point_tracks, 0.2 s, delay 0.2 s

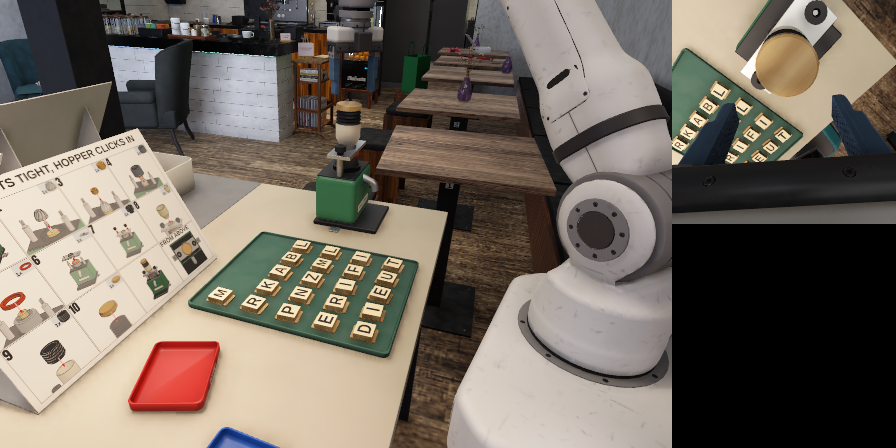R 38 -300 957, -2 89 46, 89 -19 41, 78. Base. Camera 500, 2 -89 -46
0: (354.5, 26.1, 0.901)
1: (332.2, 87.6, 0.937)
2: (371.5, 84.8, 0.976)
base: (0.000, 0.000, 0.000)

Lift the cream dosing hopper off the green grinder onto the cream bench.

0: (355.1, 25.8, 0.911)
1: (332.5, 86.5, 0.947)
2: (371.7, 83.9, 0.986)
